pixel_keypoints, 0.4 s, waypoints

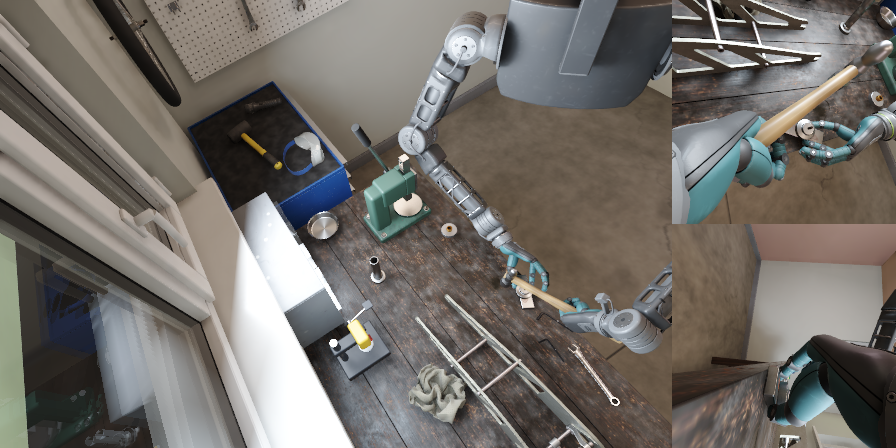R 580 189 1209, -3 100 -1, 90 3 -44, 49, tips 17 26 125, 27 73 130, 4 106 126, -13 107 121. L 649 204 1070, 33 -44 83, 56 -62 -55, 0, tips 9 -66 107, 15 -35 96, 6 -50 67, -10 -36 60. Base. Camera 1243, -20 -52 -83

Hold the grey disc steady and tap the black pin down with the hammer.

R685531500675587497693590503t501506499i498495500m500500500 L742653497736606498730611498t507485487i496503492m501501494r499499494 B500500500
